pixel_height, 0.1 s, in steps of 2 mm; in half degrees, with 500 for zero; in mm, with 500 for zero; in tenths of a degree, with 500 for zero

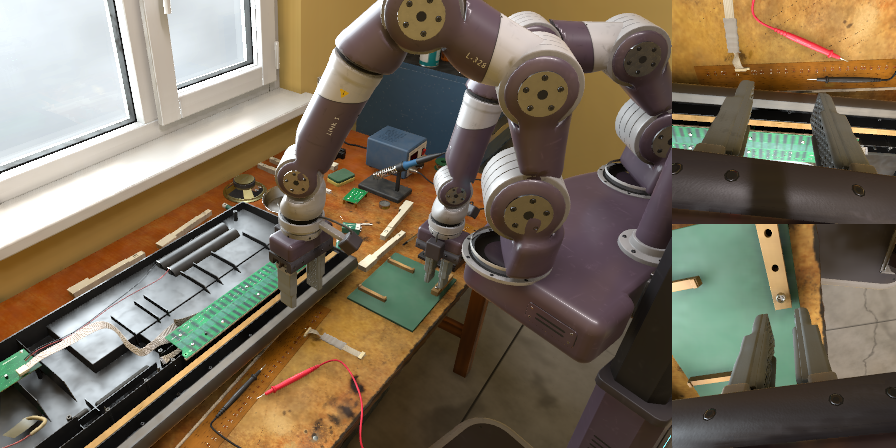R 236 736 875, 0 100 0, 81 0 -59, 20. L -35 605 681, 0 100 0, -67 0 -75, 50. Base. Camera 1553, 2 57 82, 100 -4 0

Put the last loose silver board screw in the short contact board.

R435277408500500500500 L301288474 B500500500
